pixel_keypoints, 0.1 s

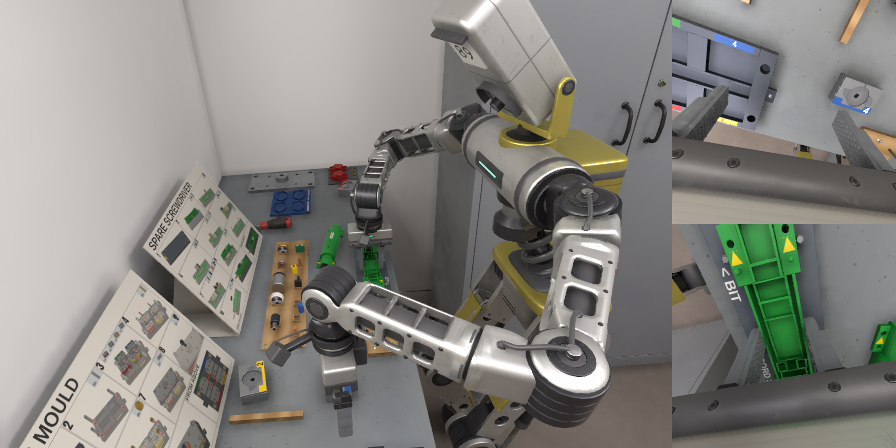R 94 107 1215, 7 84 53, -100 8 1, 42. L 5 271 717, 7 85 52, -14 -51 85, 110. Base. Camera 758, -7 -85 -52

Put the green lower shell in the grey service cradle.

R532504502544558501524560501 L497672500 B500500500
